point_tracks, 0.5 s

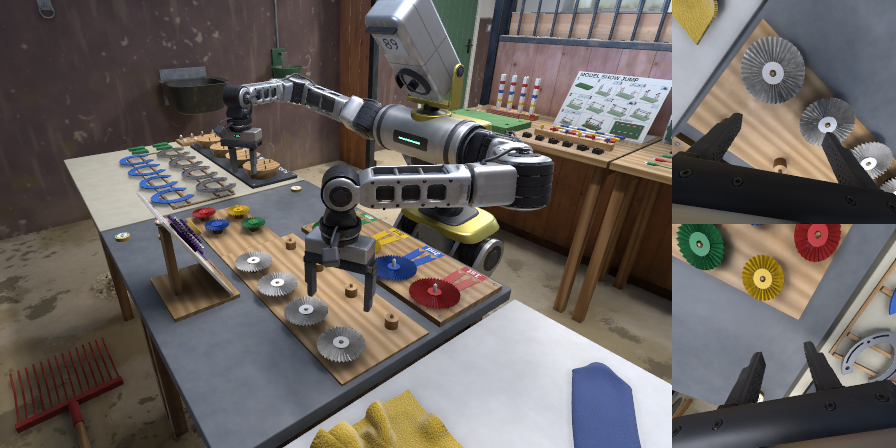R -272 -163 1236, 0 89 45, -97 -10 20, 48. L 6 129 748, -1 89 46, -92 -19 35, 98. Base. Camera 537, 0 -89 -45
0: (239.4, 128.1, 1.182)
1: (254.3, 169.2, 1.229)
2: (233.0, 167.4, 1.243)
10: (339.2, 236.4, 0.693)
11: (308.9, 286.8, 0.769)
12: (369.4, 303.1, 0.728)
base: (0.000, 0.000, 0.000)

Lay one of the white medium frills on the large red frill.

0: (239.3, 128.1, 1.182)
1: (254.3, 169.2, 1.229)
2: (232.9, 167.5, 1.243)
10: (341.4, 263.5, 0.645)
11: (309.0, 315.0, 0.719)
12: (373.9, 333.8, 0.678)
